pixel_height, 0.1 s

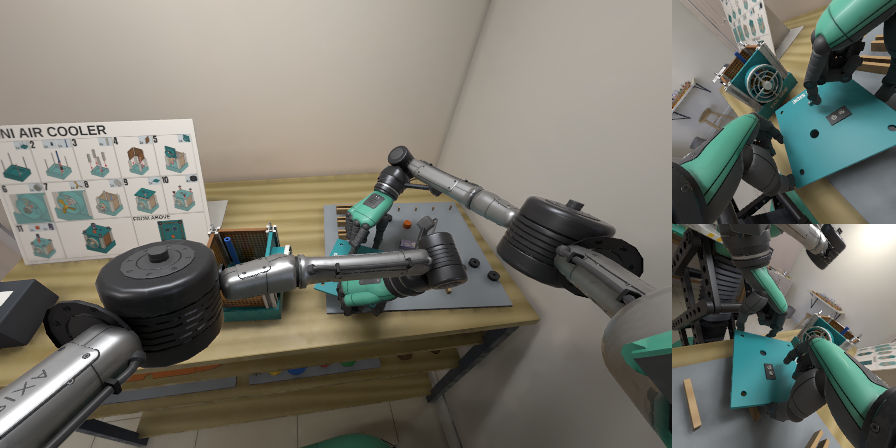R 74 474 392, -10 94 -31, -73 -28 -62, 44, tips 14 6 124, 15 86 125, 6 44 74, -10 40 66, -22 40 59. L 56 487 268, 0 100 -1, 96 -1 -29, 33, tips 9 -14 124, 14 -80 125, 6 -43 73, -10 -40 64, -21 -39 59. Base. Head -14 41. Camera 551, 1 70 71, 100 -2 0

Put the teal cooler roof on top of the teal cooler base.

R364252075499500500485t508522498i500500500m500500500r500500499l500500500 L359300064501500500508t507506501i501495500m500500500l500500500 B501540458 E501500
